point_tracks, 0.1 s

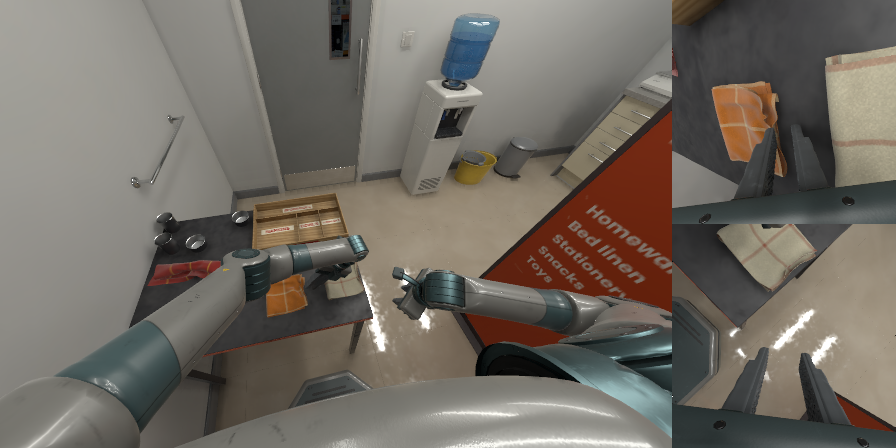R 208 227 711, -7 34 94, 63 -71 31, 40. L -95 232 852, -60 60 53, 77 27 58, 20. Base. Head -12 50. Camera 1633, 0 -64 -77
0: (415.9, 292.5, 0.599)
1: (395.3, 302.1, 0.702)
2: (405.4, 286.8, 0.720)
10: (328.7, 268.6, 0.789)
11: (314.5, 284.7, 0.864)
12: (305.6, 283.5, 0.841)
base: (0.000, 0.000, 0.000)
head: (-0.209, 0.877)

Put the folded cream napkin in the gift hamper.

0: (415.8, 292.5, 0.599)
1: (395.2, 302.1, 0.702)
2: (405.4, 286.8, 0.720)
10: (329.3, 268.7, 0.789)
11: (315.0, 284.7, 0.864)
12: (306.2, 283.5, 0.841)
